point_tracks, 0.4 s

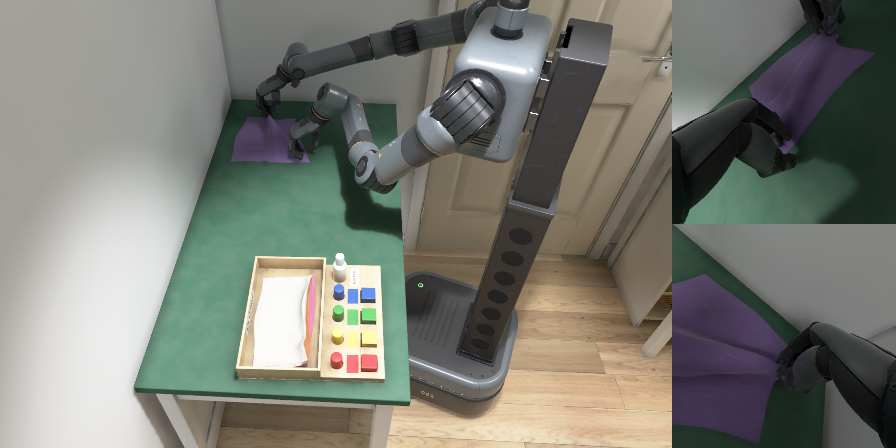R -223 -380 1772, 0 70 72, -100 -1 1, 0, tips 17 46 121, 25 58 124, 6 57 124, -13 53 121. L -93 -234 1658, 12 69 71, 99 -7 -10, 21, tips 17 -28 124, 25 -66 125, 6 -65 124, -14 -66 121. Base. Camera 1051, 0 -69 -72
0: (265.7, 79.5, 1.686)
1: (272.2, 111.1, 1.772)
2: (266.3, 111.1, 1.772)
3: (0.017, 0.046, 0.121)
4: (0.025, 0.058, 0.124)
5: (0.006, 0.057, 0.124)
6: (-0.013, 0.053, 0.121)
10: (299.4, 117.5, 1.573)
11: (312.1, 148.6, 1.656)
12: (299.4, 149.7, 1.661)
13: (0.017, -0.028, 0.124)
14: (0.025, -0.066, 0.125)
15: (0.006, -0.065, 0.124)
16: (-0.014, -0.066, 0.121)
base: (0.000, 0.000, 0.000)

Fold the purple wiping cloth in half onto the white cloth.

0: (265.7, 79.5, 1.687)
1: (272.2, 111.1, 1.773)
2: (266.3, 111.1, 1.773)
3: (0.021, 0.070, 0.107)
4: (0.023, 0.040, 0.117)
5: (0.006, 0.047, 0.119)
10: (297.7, 114.0, 1.565)
11: (310.6, 145.5, 1.648)
12: (297.8, 146.6, 1.652)
14: (0.025, -0.066, 0.124)
15: (0.006, -0.066, 0.124)
16: (-0.015, -0.066, 0.121)
